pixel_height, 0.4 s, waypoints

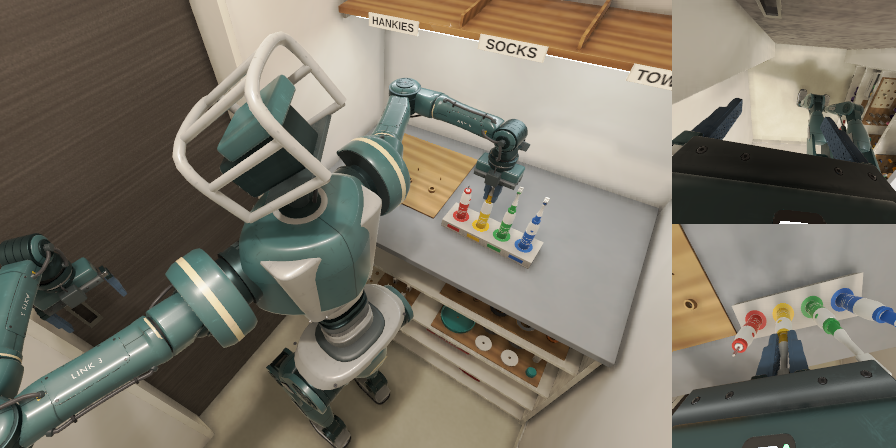R 371 781 730, 2 100 0, 76 -1 -65, 12. L -592 694 382, 0 100 0, 72 0 70, 110. Base. Camera 943, -7 76 64, 100 9 0

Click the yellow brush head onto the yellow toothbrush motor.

R490195163500500500520 L094307250 B499500500
